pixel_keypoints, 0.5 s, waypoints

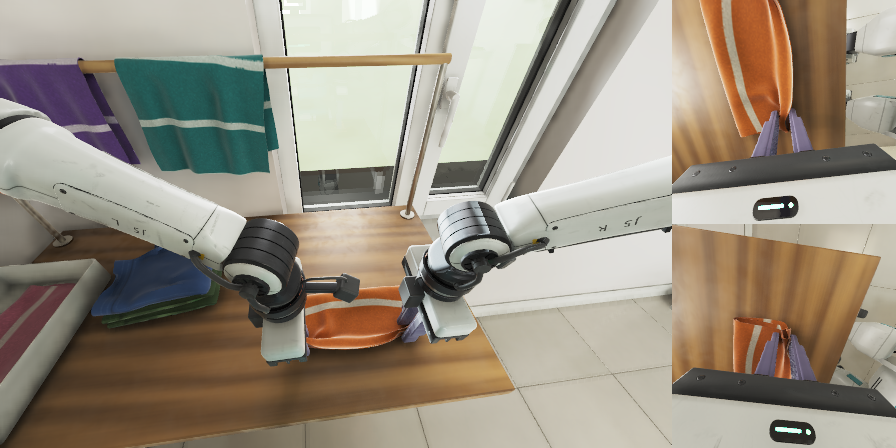R 131 190 465, -7 68 73, 12 73 -68, 20. L -61 207 446, 5 68 74, 12 73 -68, 19. Base. Head 0 42. Camera 467, 0 -74 -67

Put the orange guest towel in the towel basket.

R590607506566638502570660523 L452632511465681526464658505 B500500500 E499500
